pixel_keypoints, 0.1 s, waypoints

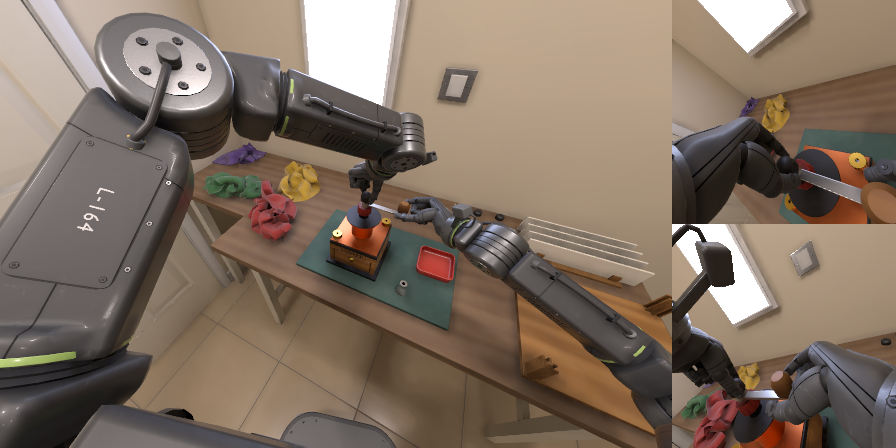R 153 -33 520, -84 -4 54, 44 -63 64, 18, tips 12 18 105, 13 61 105, 5 36 62, -8 34 56, -18 33 50. L 77 -69 546, 0 71 71, 41 64 -65, 11, tips 12 -22 105, 13 -54 105, 5 -38 53, -8 -35 48, -18 -34 43. Base. Camera 572, 0 -71 -70

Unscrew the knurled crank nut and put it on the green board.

R623477498562484504565471495t500500500i500499501m499500500r500501500l500499500 L536387498530465491531450504t500503500i500497500m500500500r500501500l501501501 B500500500
